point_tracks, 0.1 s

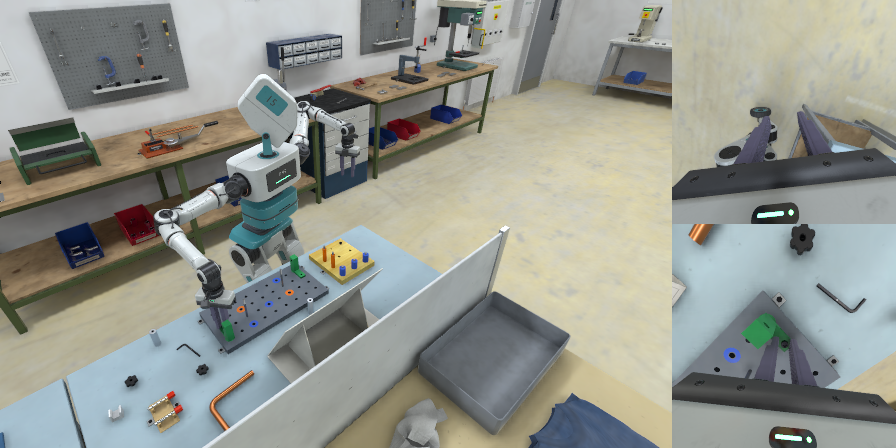R -423 379 1418, 1 83 56, -98 -9 16, 20. L 66 -284 2146, 2 83 56, 91 22 -35, 50. Base. Camera 1147, -2 -83 -56
0: (215.9, 301.2, 1.351)
1: (227.0, 324.9, 1.415)
2: (216.9, 323.5, 1.421)
10: (346.6, 153.0, 2.079)
11: (352.3, 173.8, 2.134)
12: (340.9, 171.7, 2.158)
base: (0.000, 0.000, 0.000)

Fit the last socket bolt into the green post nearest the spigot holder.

0: (215.6, 293.9, 1.338)
1: (226.9, 318.0, 1.402)
2: (216.6, 316.8, 1.408)
